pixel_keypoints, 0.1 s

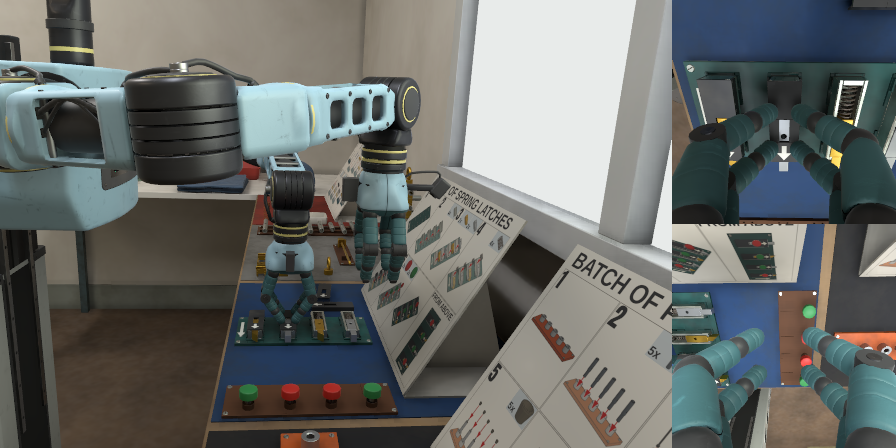R 56 59 737, -4 97 23, 10 23 -97, 30, tips 19 -24 131, 19 23 131, -19 23 131, -19 -23 131. L -86 157 948, -5 97 23, 99 3 11, 10, tips 19 13 131, 19 -13 131, -19 -13 131, -19 13 131. Base. Camera 419, 4 -97 -24

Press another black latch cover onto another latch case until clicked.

R545434500536553503543571497t500501500i500500500m500500499r500499499 L453534500462631500442630499t500502500i500496500m500496500r500503500 B500500500
